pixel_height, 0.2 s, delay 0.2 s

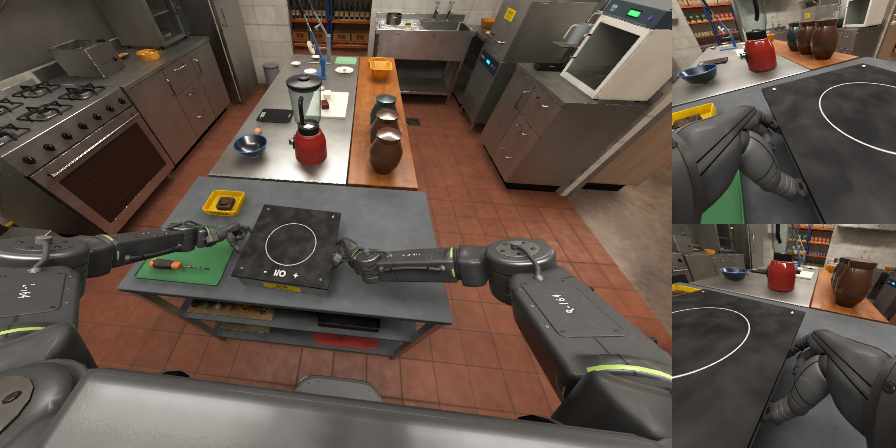R -4 649 384, -56 82 10, 15 -2 99, 52, tips 13 -7 103, 13 80 105, 5 36 62, -8 34 56, -17 33 50. L -302 648 433, 55 83 -9, -17 1 -99, 53, tips 15 7 103, 13 -81 106, 5 -36 62, -8 -34 56, -18 -33 50. Base. Head 6 52. Camera 722, 0 79 62, 100 0 0

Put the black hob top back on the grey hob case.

R332254073501497500498t502500500i507497501m500500499r500500500l500500500 L250242073500503499499t501500500i508502501m500500501r501500500l500500500 B500500500
